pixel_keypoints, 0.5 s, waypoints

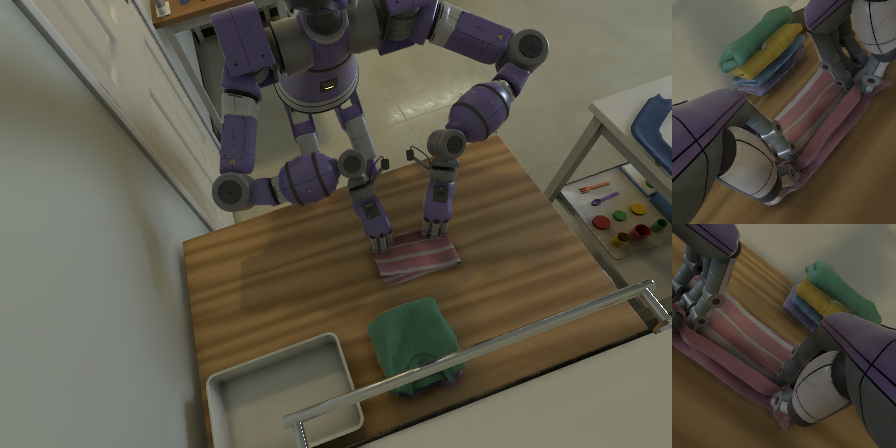R 120 48 949, 18 64 74, 31 68 -66, 0, tips 16 43 122, 20 57 125, 4 55 125, -12 53 121. L 239 16 953, 8 65 76, 18 -75 63, 0, tips 20 -44 122, 25 -55 125, 5 -52 124, -12 -50 121. Base. Camera 872, -11 -49 -86

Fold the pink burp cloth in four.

R542481494543520501550538485t499483502i500505500m500507501r500511500 L597461504591505504591513505t500474487i494519491m500507497r500501500
